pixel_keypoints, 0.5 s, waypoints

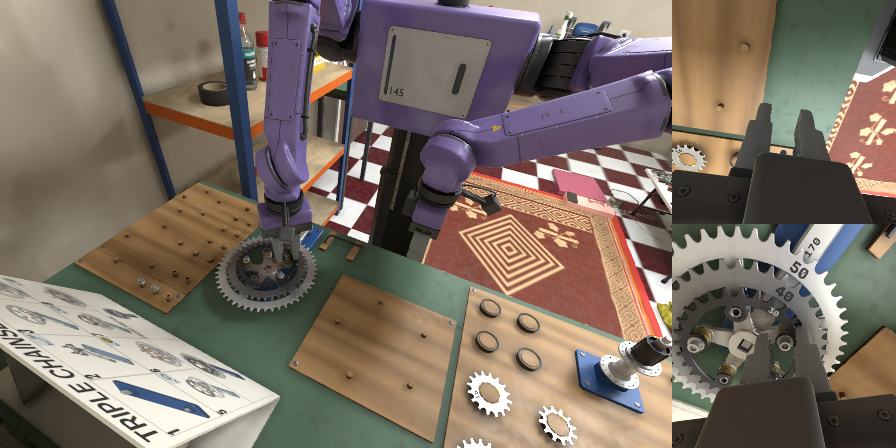R -104 60 650, -8 75 65, 94 -17 31, 23. L 159 48 605, -8 75 65, 42 -57 71, 24. Base. Camera 546, 8 -75 -65

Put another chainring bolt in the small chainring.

R439465474431540470453528484 L598461500 B500500500
